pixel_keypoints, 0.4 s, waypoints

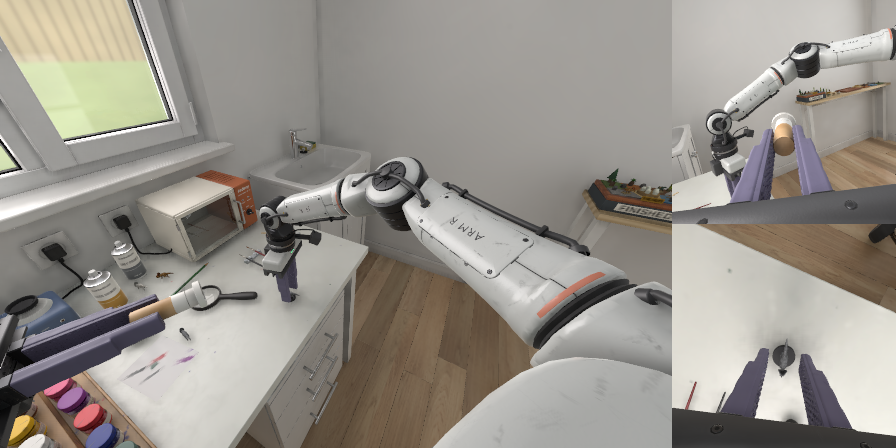R -130 189 701, 0 83 56, -26 54 -80, 38. L -229 112 306, 82 -32 48, 57 46 -68, 22. Base. Head -35 34. Camera 580, 0 -83 -56

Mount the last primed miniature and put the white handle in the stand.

R448555510457591509449614510 L174722499314643525313625475 B500500500
